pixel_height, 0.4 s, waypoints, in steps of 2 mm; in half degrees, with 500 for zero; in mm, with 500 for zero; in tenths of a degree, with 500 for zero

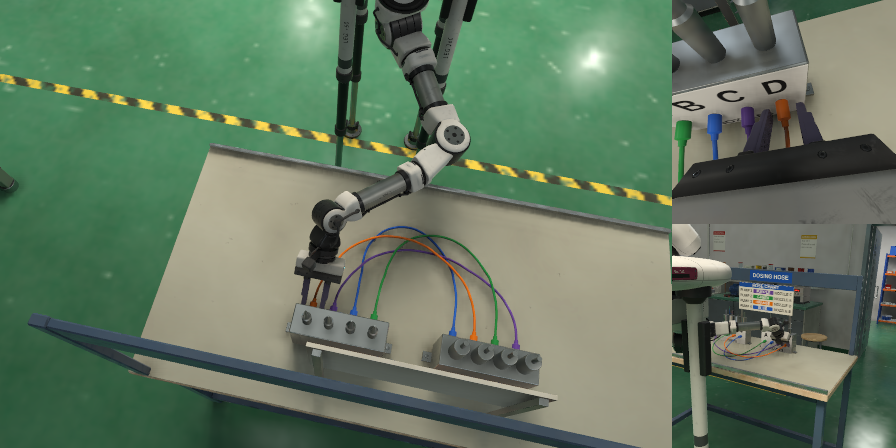R -42 1228 344, -17 69 -71, -98 -3 21, 34. Base. Camera 2149, 1 91 41, 100 -1 0

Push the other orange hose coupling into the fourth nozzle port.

R315288474500500500503 B500500500
